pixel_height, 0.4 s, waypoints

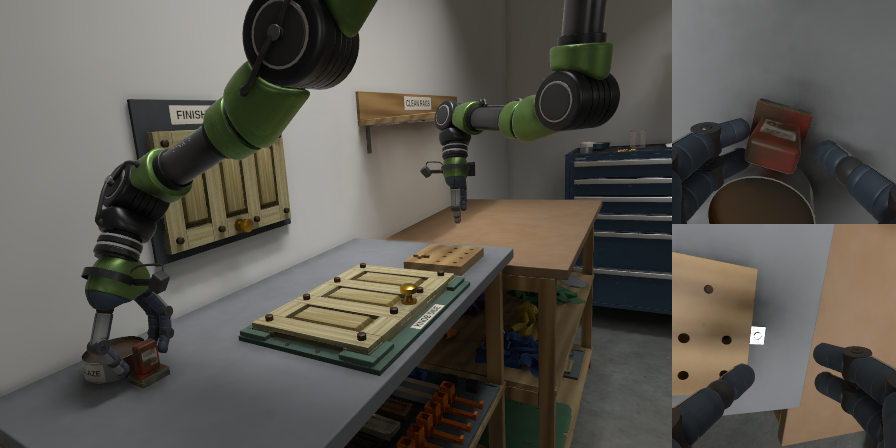R 295 218 1146, 11 94 33, 31 -35 89, 42, tips 0 -30 145, 12 29 146, -12 29 147. L -315 287 614, 6 100 6, -42 8 -90, 46, tips 0 31 145, 12 -32 146, -12 -31 146. Base. Camera 320, -2 19 98, 100 9 0

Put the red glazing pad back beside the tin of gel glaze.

R457210102500500500501t500499500i500501500m500500500 L142312101500500500501t500501500i500501500m500500500 B500500500
